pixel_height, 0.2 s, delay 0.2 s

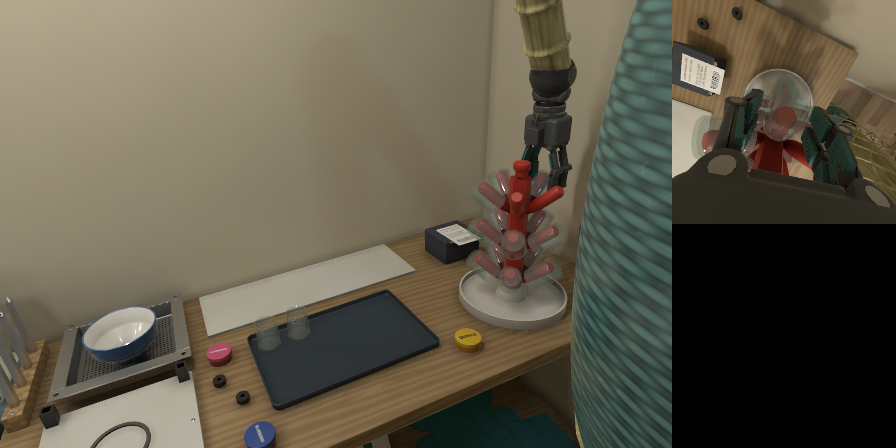R 442 373 956, 3 100 3, 47 1 -88, 62. Camera 673, -4 42 91, 100 9 0

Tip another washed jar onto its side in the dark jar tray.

R549152358499502502500
